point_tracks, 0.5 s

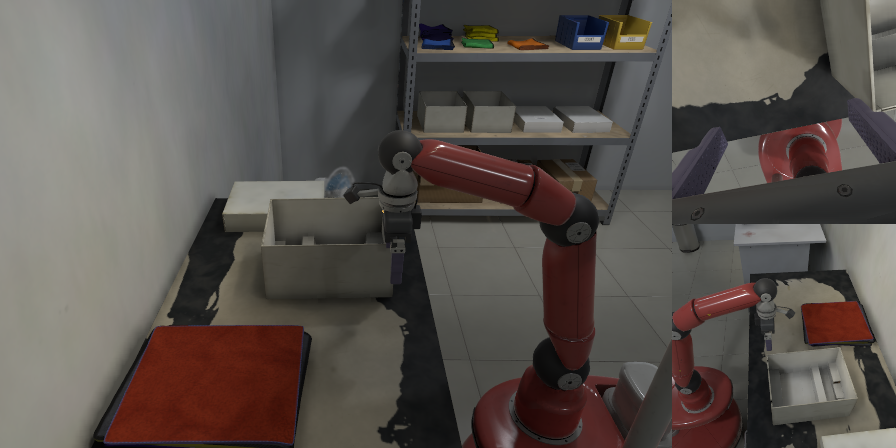R 113 69 972, 1 86 51, 2 -51 86, 110. Camera 1453, -1 -86 -51
0: (395.8, 204.1, 0.911)
1: (395.2, 278.1, 0.916)
2: (390.1, 240.1, 1.028)

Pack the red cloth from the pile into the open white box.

0: (383.2, 214.9, 0.874)
1: (378.9, 291.9, 0.879)
2: (373.5, 251.0, 0.991)
